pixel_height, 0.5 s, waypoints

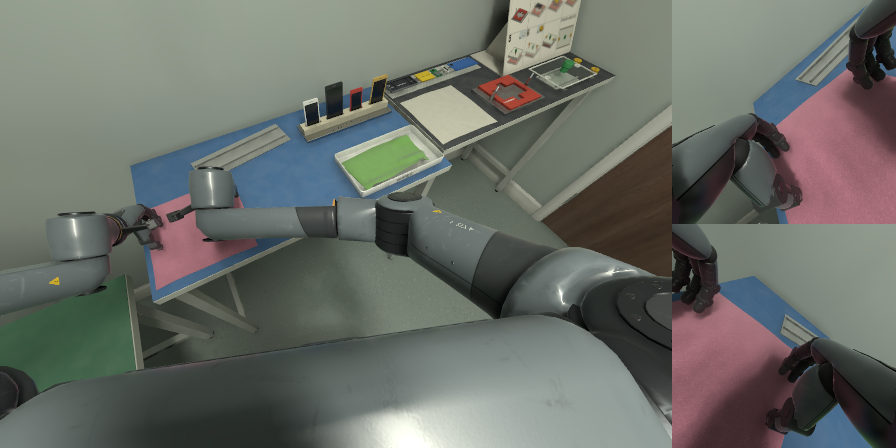R -292 559 378, 0 100 1, -45 -1 89, 50, tips 16 13 124, 27 79 124, 6 80 124, -16 80 121. L -452 557 295, 0 100 0, 45 0 -89, 50, tips 16 -13 123, 27 -80 124, 6 -80 125, -16 -80 121. Base. Camera 590, 0 86 50, 100 0 0

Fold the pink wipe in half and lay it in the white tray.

R229210015t500500500i500500500m500500500r500499500 L160237014499500500500t500500500i500500500r500500500 B500500500
